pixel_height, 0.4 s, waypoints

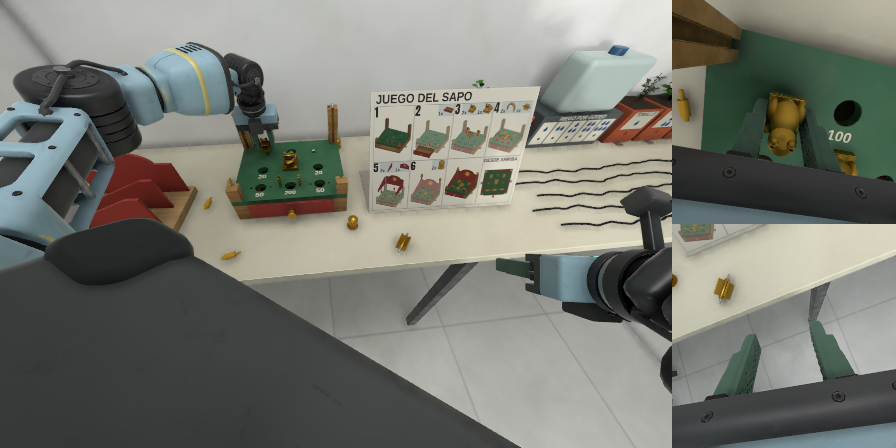R 295 318 167, 3 82 58, 100 0 -5, 49. L -219 398 628, -2 99 17, 99 0 10, 32. Base. Camera 504, 0 78 62, 100 0 0

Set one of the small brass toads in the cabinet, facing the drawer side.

R522265186500499500500 L265145103500500500468 B500500500
